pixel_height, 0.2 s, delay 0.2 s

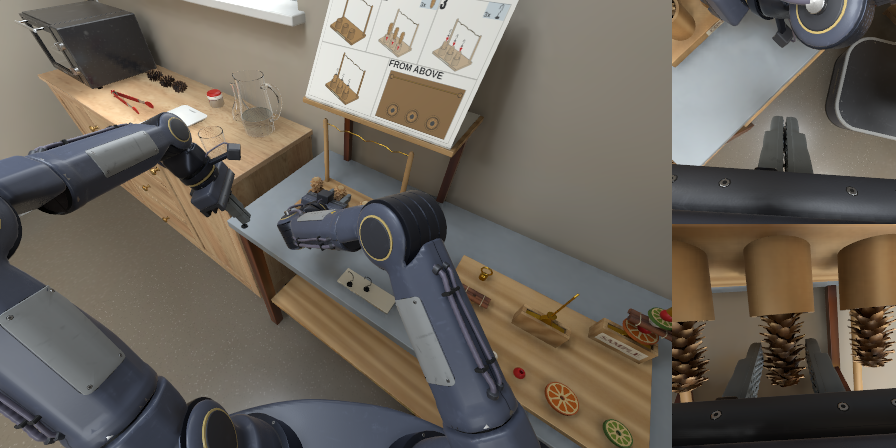R 11 556 616, 44 30 84, -89 0 46, 40. L -208 477 459, 41 91 3, 6 0 -100, 2. Base. Camera 650, 0 74 67, 100 0 0

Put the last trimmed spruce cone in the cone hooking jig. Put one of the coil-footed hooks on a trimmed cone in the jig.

R339196089500500500523 L243215173500500500499 B500500500
